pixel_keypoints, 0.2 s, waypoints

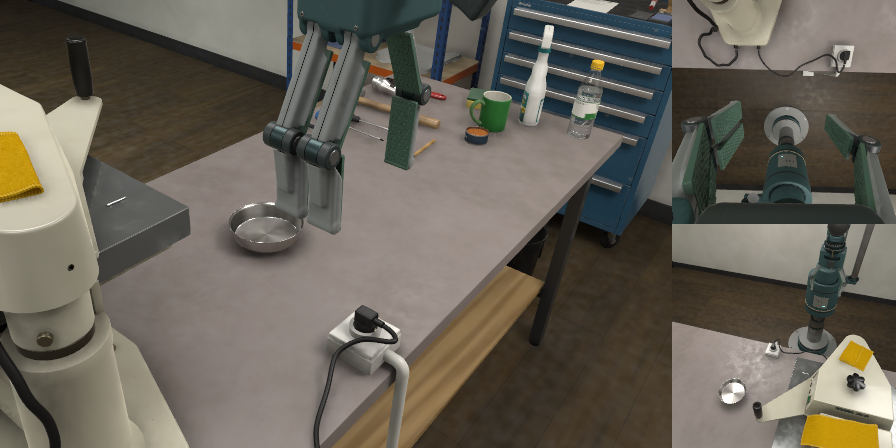R 19 -42 566, -6 85 53, 61 -39 69, 125. Camera 739, 5 -84 -54

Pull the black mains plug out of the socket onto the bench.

R532271593482491602559417569
